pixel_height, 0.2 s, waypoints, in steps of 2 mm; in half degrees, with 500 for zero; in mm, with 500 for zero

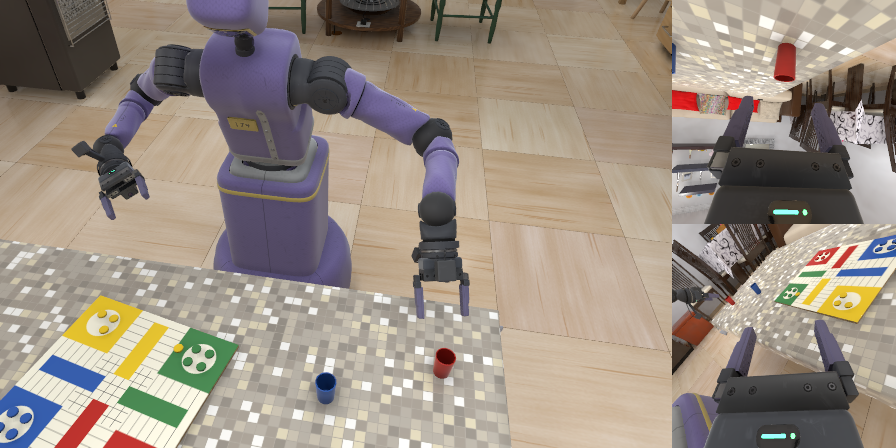R -412 647 754, 47 13 -87, -84 37 -40, 68. L 201 688 524, 6 71 -71, 100 0 8, 68. Camera 1252, 1 68 73, 100 -2 0

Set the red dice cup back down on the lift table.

R126202303 L442307285500500500500
